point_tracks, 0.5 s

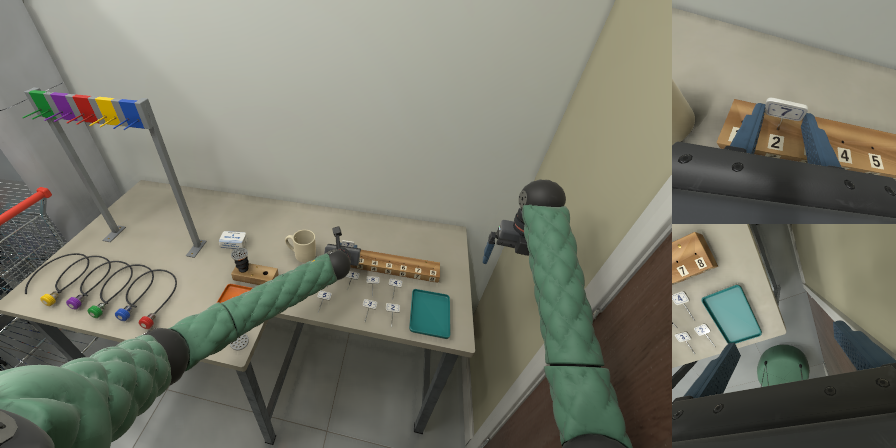R 452 103 894, 0 75 66, 95 21 -24, 110. L 40 81 1199, 20 -18 96, 97 14 -18, 44. Camera 932, 0 -75 -66
0: (526.1, 228.4, 0.815)
1: (483.1, 256.9, 0.910)
2: (536.8, 268.8, 0.878)
10: (340.1, 255.6, 1.084)
11: (355.5, 247.6, 1.194)
12: (337.6, 244.9, 1.205)

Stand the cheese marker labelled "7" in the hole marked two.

0: (526.2, 228.4, 0.814)
1: (483.1, 256.9, 0.909)
2: (536.8, 268.8, 0.878)
10: (340.2, 255.9, 1.085)
11: (357.4, 248.2, 1.194)
12: (335.8, 244.9, 1.207)
